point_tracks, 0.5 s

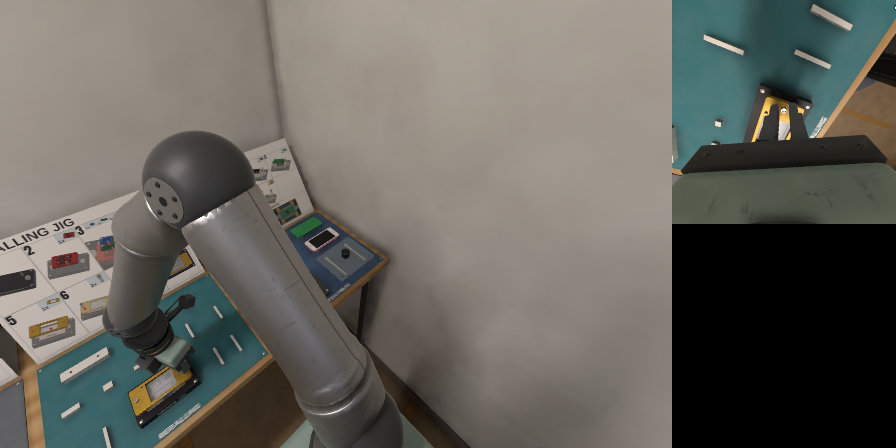R -356 324 627, 1 75 67, 94 23 -27, 13. Base. Camera 707, 0 -75 -67
0: (156.3, 340.4, 0.547)
1: (173.6, 362.0, 0.631)
2: (185.1, 367.4, 0.623)
base: (0.000, 0.000, 0.000)

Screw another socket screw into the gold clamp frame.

0: (156.6, 340.5, 0.548)
1: (177.1, 362.0, 0.632)
2: (181.9, 367.7, 0.623)
